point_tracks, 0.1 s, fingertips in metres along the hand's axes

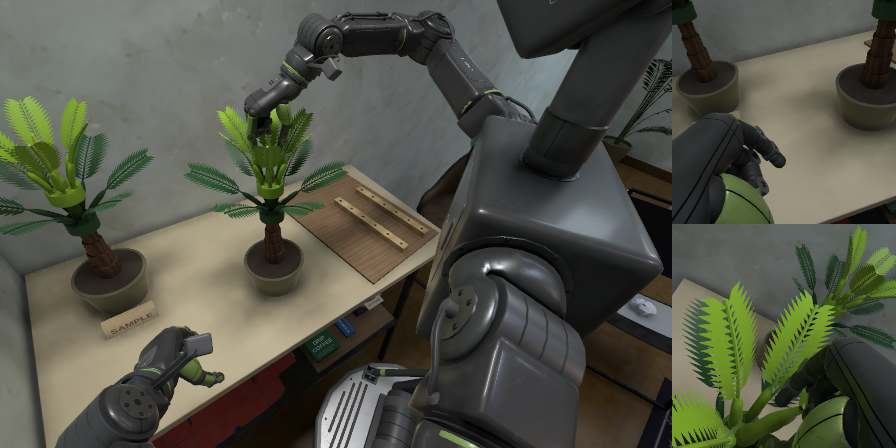R -136 -153 653, -10 78 62, -90 19 -38, 14, tips 16 26 124, 17 67 125, 7 44 67, -10 42 58, -22 41 52. L -214 222 535, 31 46 83, 63 56 -54, 40, tips 15 -9 124, 15 -85 125, 7 -43 74, -10 -40 66, -21 -39 59. Base. Camera 745, 9 -75 -66
0: (265.5, 85.0, 0.579)
1: (275.7, 146.2, 0.660)
2: (259.0, 147.9, 0.647)
3 thumb: (0.016, 0.026, 0.124)
4 index: (0.017, 0.067, 0.125)
5 middle: (0.007, 0.044, 0.067)
6 ring: (-0.010, 0.042, 0.058)
7 little: (-0.022, 0.041, 0.052)
10: (148.8, 346.9, 0.435)
11: (213.5, 371.9, 0.519)
12: (198.5, 343.2, 0.551)
13 thumb: (0.015, -0.009, 0.124)
14 index: (0.015, -0.085, 0.125)
15 middle: (0.007, -0.043, 0.074)
16 ring: (-0.010, -0.040, 0.066)
17 little: (-0.021, -0.039, 0.059)
base: (0.000, 0.000, 0.000)

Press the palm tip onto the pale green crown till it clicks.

0: (265.4, 85.2, 0.579)
1: (275.7, 146.3, 0.660)
2: (259.0, 148.0, 0.647)
3 thumb: (0.015, 0.026, 0.124)
4 index: (0.016, 0.068, 0.125)
5 middle: (0.006, 0.044, 0.073)
6 ring: (-0.010, 0.042, 0.061)
7 little: (-0.021, 0.039, 0.058)
10: (148.7, 346.7, 0.435)
11: (213.4, 371.9, 0.519)
12: (198.4, 343.1, 0.552)
13 thumb: (0.015, -0.008, 0.124)
